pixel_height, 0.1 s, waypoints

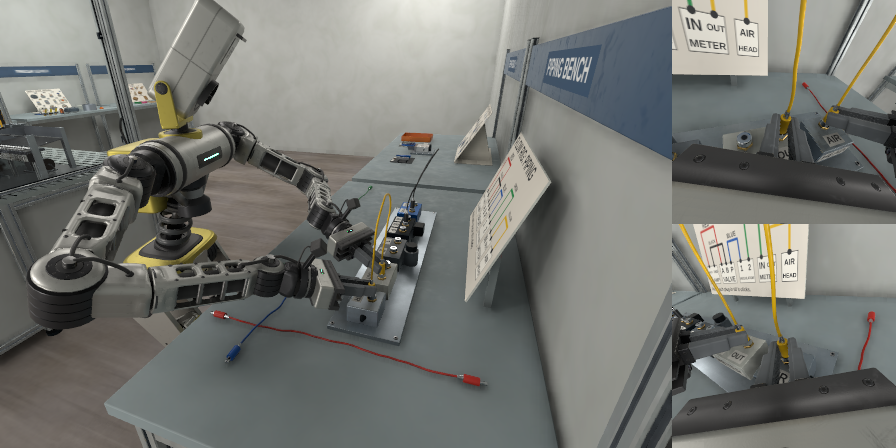R 58 416 593, 93 30 23, 25 -1 -97, 12. L 91 416 679, 65 30 -70, -74 1 -68, 12. Base. Camera 497, -1 42 91, 100 2 0

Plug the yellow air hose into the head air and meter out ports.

R367292067500500505488 L379270067504500504488 B500500500
